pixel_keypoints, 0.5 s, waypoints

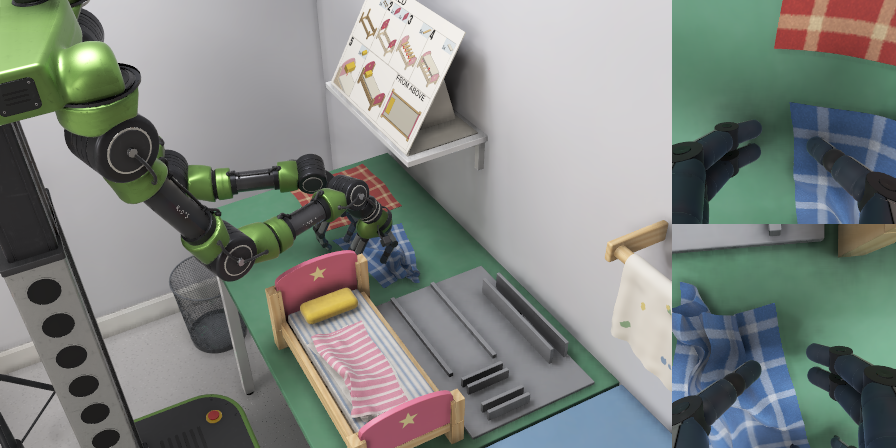R 92 93 1920, 0 81 58, -91 24 -34, 40, tips 0 -29 145, 12 28 147, -12 28 147. L 2 42 2036, 0 81 58, 91 -24 34, 39, tips 0 29 145, 12 -28 146, -12 -28 146. Base. Camera 1292, -8 -79 -61

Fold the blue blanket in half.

R532510507542562507519573506t500500500i500500500m500500500 L500468501509520501491528502t500500500i500500500
